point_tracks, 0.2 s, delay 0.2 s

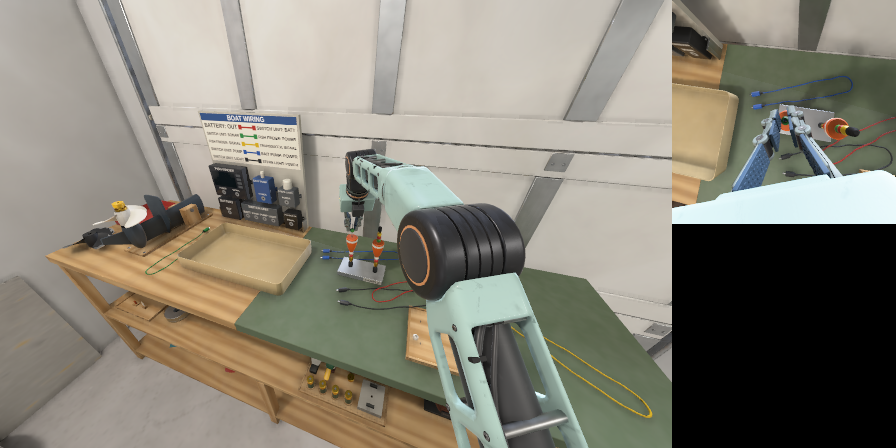R 56 5 774, -1 53 85, 100 -5 5, 14. Camera 615, 0 -85 -53
0: (354.3, 203.5, 0.672)
1: (346.4, 224.7, 0.773)
2: (356.2, 224.2, 0.775)

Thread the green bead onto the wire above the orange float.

0: (354.0, 209.4, 0.683)
1: (346.9, 229.5, 0.784)
2: (355.2, 229.0, 0.785)
